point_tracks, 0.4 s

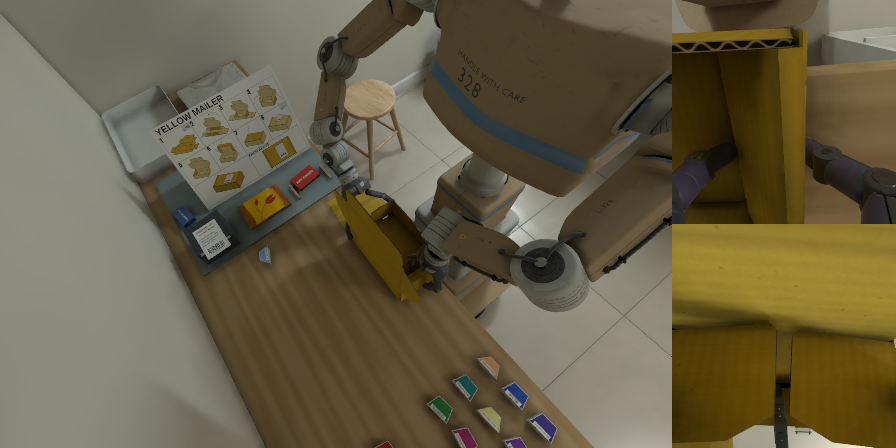R 117 -6 1036, 51 83 22, 82 -54 19, 126, tips 0 -88 137, 0 86 138. L 239 156 938, -1 54 84, 54 71 -45, 41, tips 0 16 145, 0 -41 146. Base. Camera 950, -11 -47 -88
0: (353.9, 187.4, 1.010)
1: (354.0, 234.2, 1.023)
2: (392.0, 208.2, 1.050)
3: (0.000, -0.088, 0.137)
4: (0.000, 0.086, 0.138)
10: (432.2, 260.0, 0.837)
11: (428.6, 288.2, 0.924)
12: (414.2, 270.8, 0.952)
13: (0.000, 0.016, 0.145)
14: (0.000, -0.041, 0.146)
base: (0.000, 0.000, 0.000)

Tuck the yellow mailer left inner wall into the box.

0: (353.9, 187.8, 1.012)
1: (354.2, 234.4, 1.025)
2: (392.0, 208.4, 1.052)
3: (0.000, -0.078, 0.143)
4: (0.000, 0.067, 0.146)
10: (433.2, 261.3, 0.835)
11: (424.1, 283.2, 0.932)
12: (419.4, 277.5, 0.941)
13: (0.000, -0.020, 0.129)
14: (0.000, 0.002, 0.135)
